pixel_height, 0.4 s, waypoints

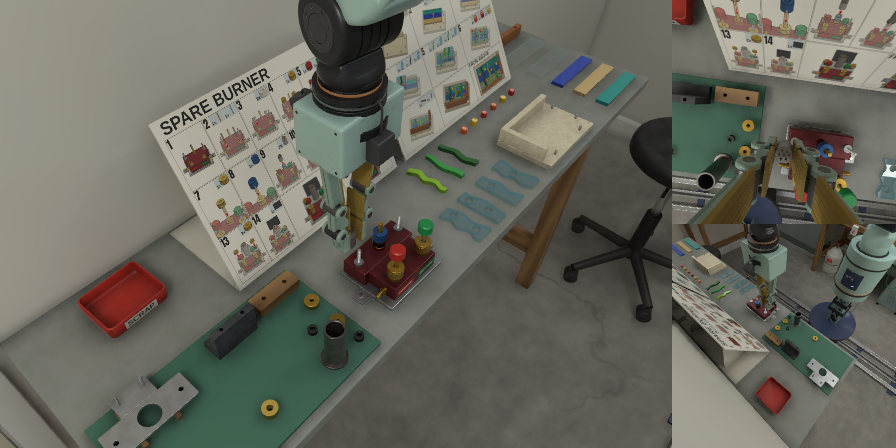R 20 621 573, 1 100 0, 67 -1 74, 23. Camera 753, 0 73 69, 100 0 0

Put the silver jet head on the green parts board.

R303286077500500501477
